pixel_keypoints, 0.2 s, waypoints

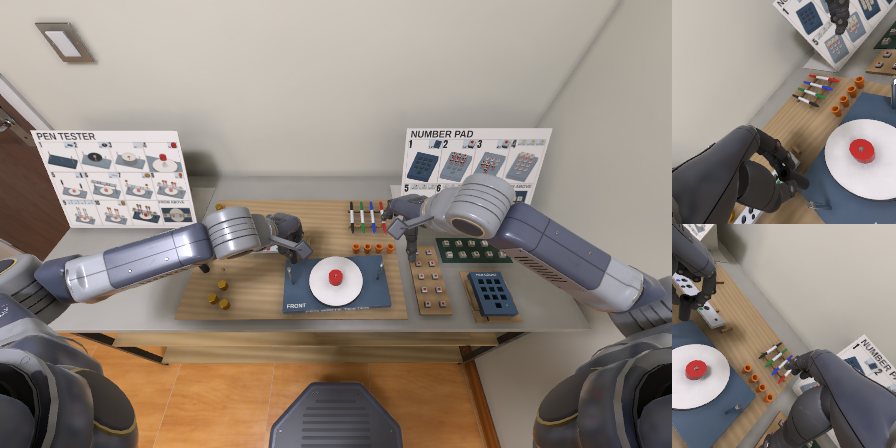R 138 25 567, 0 62 78, -34 -74 58, 96, tips 15 -12 123, 21 106 124, 4 106 125, -13 107 122, -28 104 102. L -107 61 617, 0 62 79, -31 75 -59, 11, tips 15 -34 124, 25 -59 126, 6 -60 125, -10 -42 56, -22 -42 51. Base. Head 0 52. Camera 673, 0 -62 -79

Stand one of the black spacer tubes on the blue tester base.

R573459500574547500549488500 L471486477474540485477529476t501487496i498507498m500506497r500500501l500500500 B500500500
